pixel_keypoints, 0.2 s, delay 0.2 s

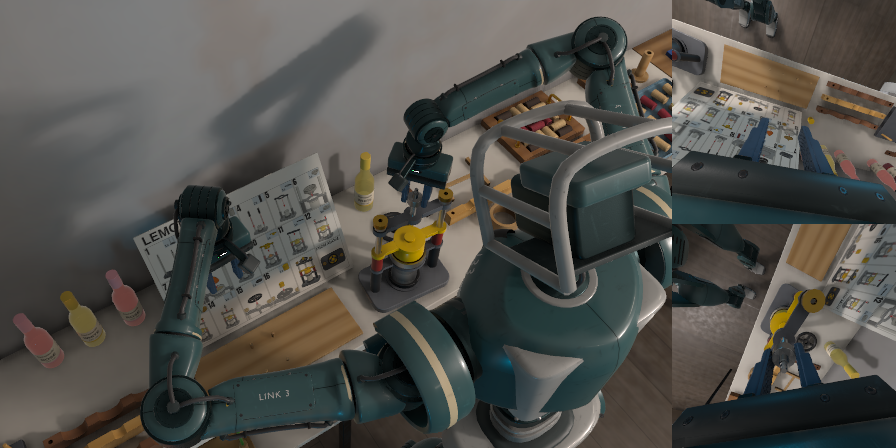R 154 -51 1279, 1 58 81, -94 -27 21, 29. L -196 95 1152, 1 58 81, -81 49 -34, 42. Base. Camera 1321, -1 -58 -81

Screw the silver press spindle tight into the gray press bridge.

R583398501584468498572451504 L377522500 B500500500
